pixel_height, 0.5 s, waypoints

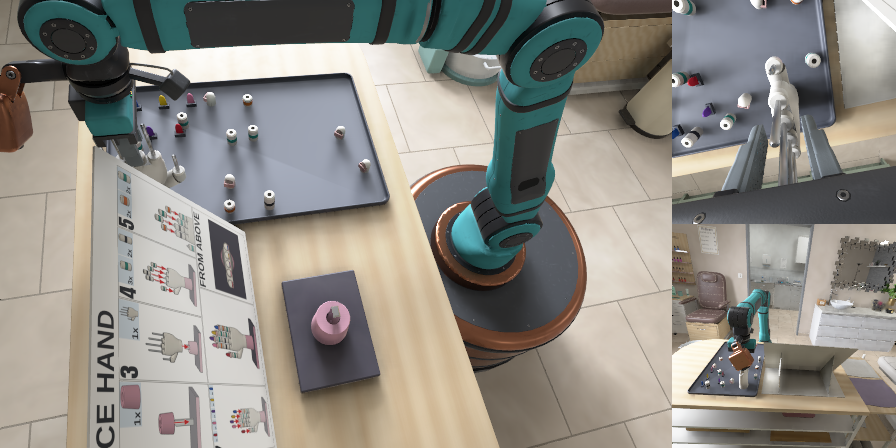R -224 551 401, 0 100 0, 22 0 -98, 33. Camera 692, 11 88 47, 99 -12 0

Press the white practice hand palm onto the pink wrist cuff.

R133146140500500500467
